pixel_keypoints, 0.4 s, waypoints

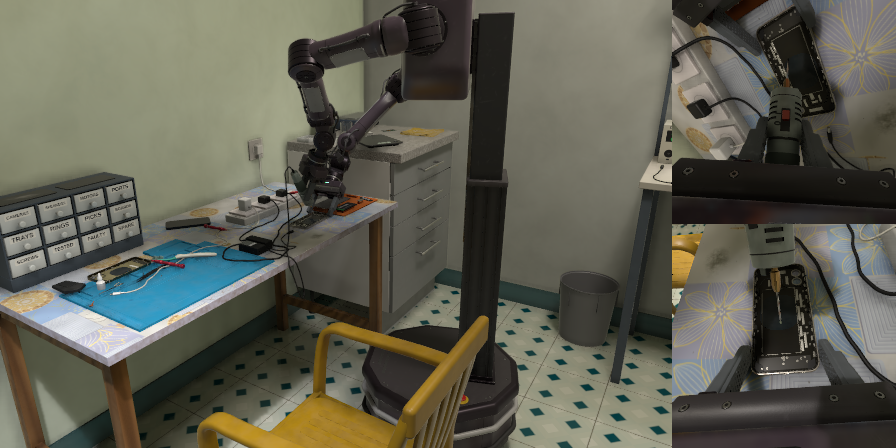R -58 -44 1904, -34 87 -35, -86 -15 49, 76. L -106 -102 1798, -34 81 47, 44 58 -69, 34. Base. Camera 603, -2 -94 -33

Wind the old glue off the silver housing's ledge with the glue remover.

R494438500493483501473478499 L488411502480459512477454499 B500500500
